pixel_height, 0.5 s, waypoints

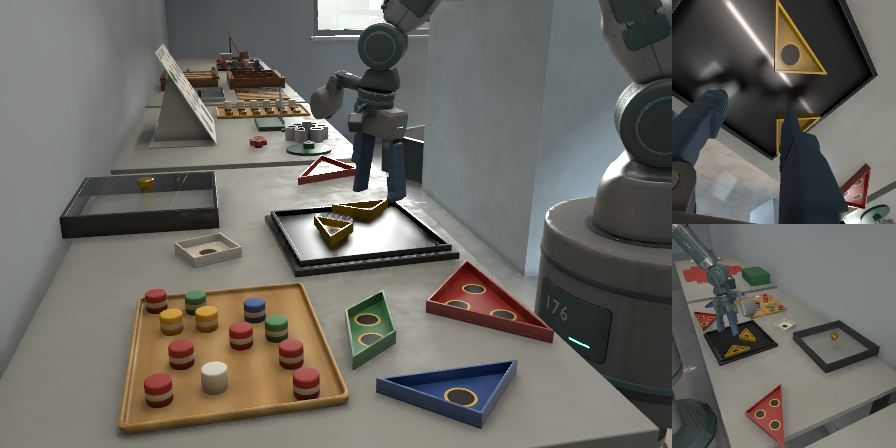R 49 309 1091, -11 99 9, -72 -15 68, 66. Base. Camera 394, 0 33 94, 100 0 0

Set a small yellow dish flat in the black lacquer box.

R361174082506557503500 B500501500
